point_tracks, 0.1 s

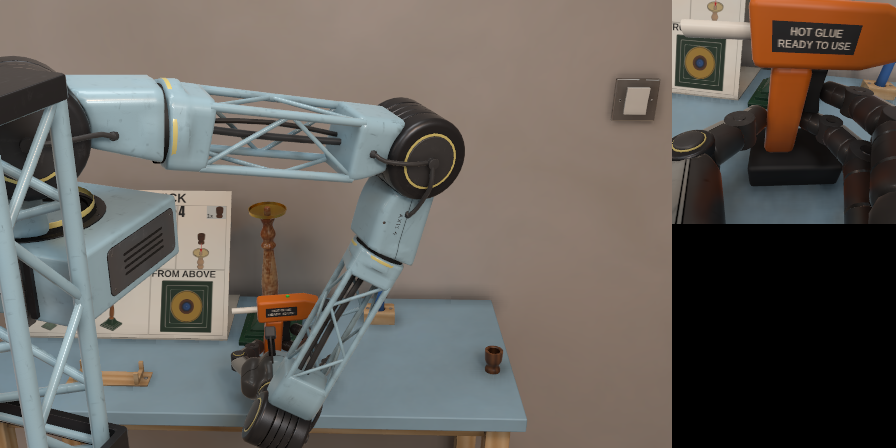R -114 226 1520, -9 -28 96, 100 -4 8, 28, tips 0 -28 176, 30 41 178, 0 23 178, -30 106 171. Camera 878, 0 -92 -39
0: (273.7, 377.1, 1.405)
1: (259.3, 347.8, 1.518)
2: (285.5, 346.5, 1.522)
3: (0.000, -0.028, 0.176)
4: (0.030, 0.041, 0.178)
5: (0.000, 0.023, 0.178)
6: (-0.030, 0.106, 0.171)

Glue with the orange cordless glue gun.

0: (273.2, 368.8, 1.400)
1: (262.8, 339.8, 1.513)
2: (281.0, 338.9, 1.516)
3: (0.000, -0.020, 0.174)
4: (0.030, 0.038, 0.178)
5: (0.000, 0.016, 0.176)
6: (-0.030, 0.098, 0.176)
